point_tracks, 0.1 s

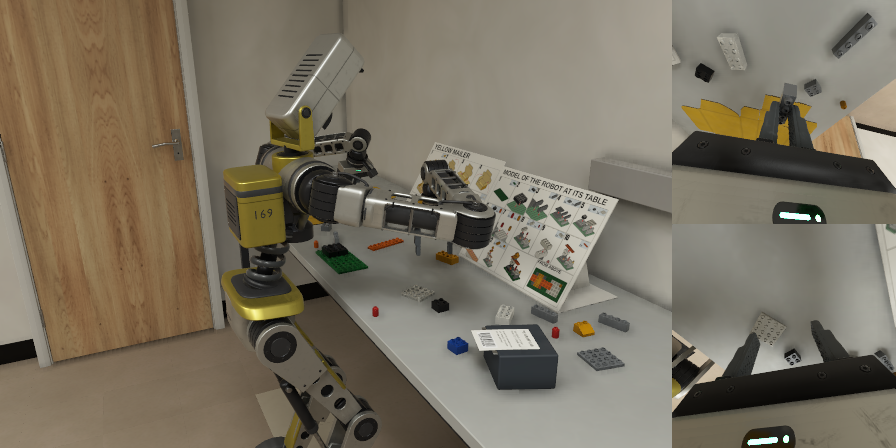R 258 67 1450, 4 94 33, 100 -4 0, 72. L 52 -113 1910, -13 75 65, -91 17 -38, 14. Base. Camera 644, -4 -95 -32
0: (433.7, 205.1, 1.411)
1: (415.4, 249.4, 1.450)
2: (450.4, 247.8, 1.450)
10: (355.2, 161.9, 1.832)
11: (345.5, 191.1, 1.903)
12: (354.4, 189.6, 1.916)
base: (0.000, 0.000, 0.000)

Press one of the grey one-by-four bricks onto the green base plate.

0: (433.8, 205.2, 1.411)
1: (415.5, 249.6, 1.450)
2: (450.5, 248.0, 1.450)
10: (356.5, 165.9, 1.811)
11: (346.8, 195.7, 1.879)
12: (351.5, 194.6, 1.890)
